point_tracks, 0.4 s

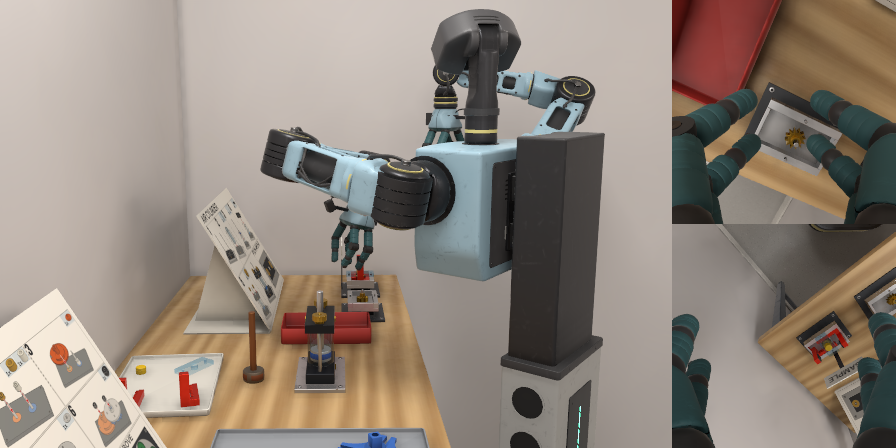R 273 -156 1742, 1 98 19, -64 15 -76, 112, tips 19 -66 131, 19 66 131, -19 66 131, -19 -66 131. L 26 83 1584, -25 97 7, -43 -17 89, 35, tips 19 25 131, 19 -26 131, -19 -25 131, -19 26 131. Base. Camera 522, -1 -98 -19
0: (444.4, 113.1, 1.720)
1: (456.5, 159.2, 1.792)
2: (429.3, 163.4, 1.693)
3: (0.019, -0.066, 0.131)
4: (0.019, 0.066, 0.131)
5: (-0.019, 0.066, 0.131)
6: (-0.019, -0.066, 0.131)
10: (359.4, 208.5, 1.576)
11: (340.9, 256.5, 1.608)
12: (351.6, 261.8, 1.559)
13: (0.019, 0.025, 0.131)
14: (0.019, -0.026, 0.131)
15: (-0.019, -0.025, 0.131)
16: (-0.019, 0.026, 0.131)
base: (0.000, 0.000, 0.000)

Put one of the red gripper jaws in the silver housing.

0: (444.1, 113.0, 1.719)
1: (456.2, 159.0, 1.791)
2: (429.1, 163.4, 1.692)
10: (321.7, 194.7, 1.465)
11: (304.8, 248.6, 1.488)
12: (322.5, 252.6, 1.449)
13: (0.019, 0.026, 0.131)
15: (-0.019, -0.026, 0.131)
